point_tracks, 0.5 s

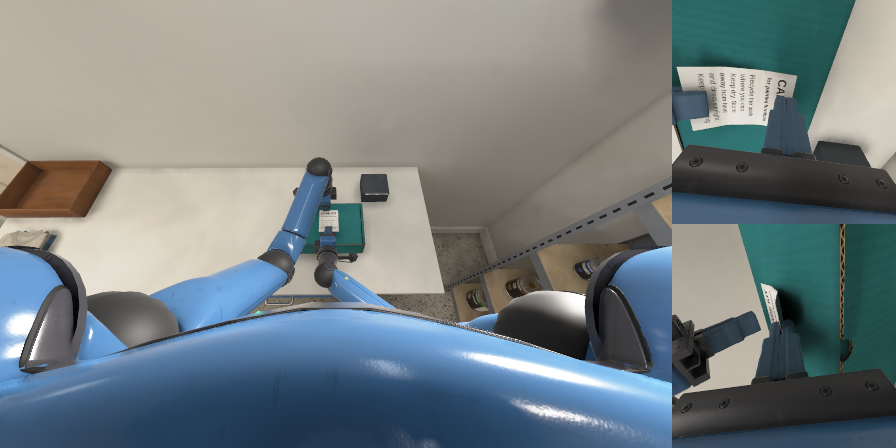R -28 24 851, 0 -57 82, -1 82 57, 0. L -39 -64 882, 5 45 89, 0 -89 45, 0. Base. Head 0 63. Camera 897, 0 -46 -89
0: (326.7, 250.6, 0.753)
1: (327.6, 227.2, 0.846)
2: (327.6, 231.5, 0.857)
10: (321.9, 188.8, 0.775)
11: (325.0, 204.6, 0.886)
12: (324.9, 208.9, 0.877)
base: (0.000, 0.000, 0.000)
head: (0.000, 1.098)

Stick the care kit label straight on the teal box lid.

0: (326.7, 251.6, 0.758)
1: (327.6, 228.1, 0.851)
2: (327.7, 232.7, 0.863)
10: (325.6, 189.8, 0.781)
11: (326.7, 204.9, 0.894)
12: (326.6, 210.2, 0.882)
